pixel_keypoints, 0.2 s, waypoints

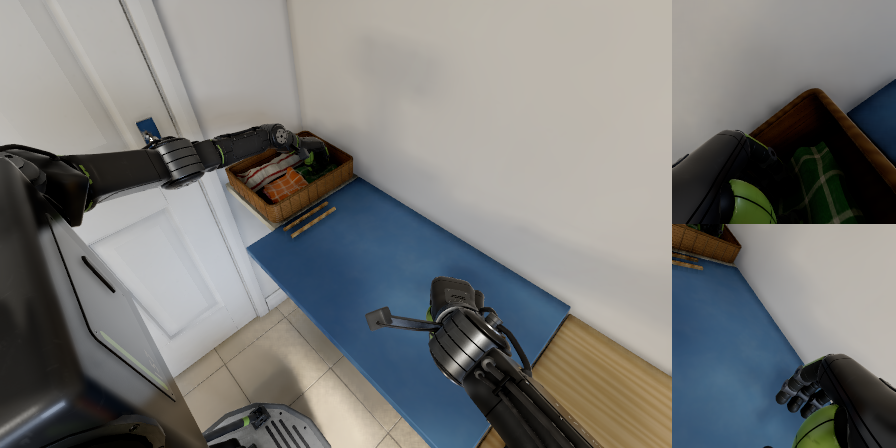R 173 162 572, 9 59 80, 27 -79 55, 42, tips 15 19 125, 21 76 126, 4 76 125, -12 76 121, -28 77 109. L -55 -183 1074, 17 58 79, -70 64 -31, 18, tips 15 -30 124, 21 -63 125, 4 -64 125, -13 -64 122, -28 -66 109. Base. Camera 669, -4 -69 -72

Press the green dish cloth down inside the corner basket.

R611594501596661504600616499t500500500i500500500m500500500r500499500l500500500 L474367493477418492488405495t501500500i500500500m500500500r500500500l500500500 B500500500
